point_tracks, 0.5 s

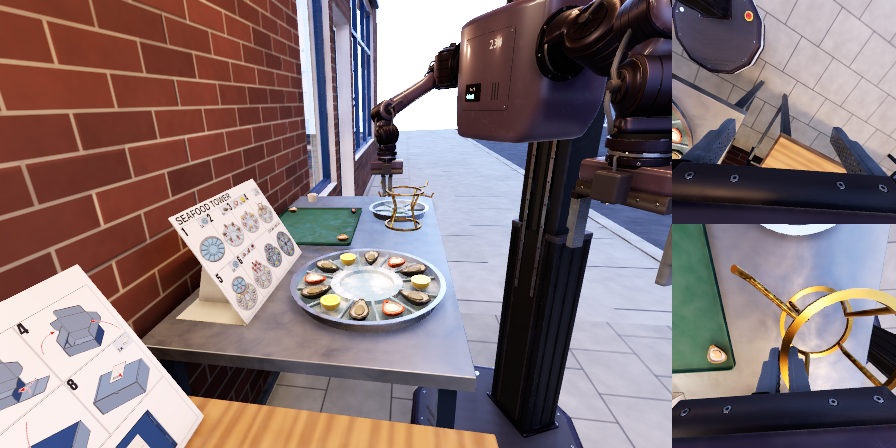R 186 -112 1260, 5 94 33, 99 1 -16, 8. L 369 40 455, 5 94 33, 25 31 -92, 110. Base. Camera 482, -5 -94 -33
0: (385.9, 159.2, 1.221)
1: (382.0, 192.2, 1.263)
2: (389.8, 192.2, 1.258)
10: (636.3, 162.4, 0.415)
11: (671.3, 275.6, 0.395)
12: (571.6, 236.8, 0.514)
base: (0.000, 0.000, 0.000)

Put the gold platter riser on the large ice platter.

0: (385.8, 156.6, 1.219)
1: (383.1, 189.8, 1.260)
2: (388.7, 189.7, 1.256)
10: (635.9, 162.5, 0.415)
11: (670.8, 275.7, 0.395)
12: (571.3, 236.8, 0.514)
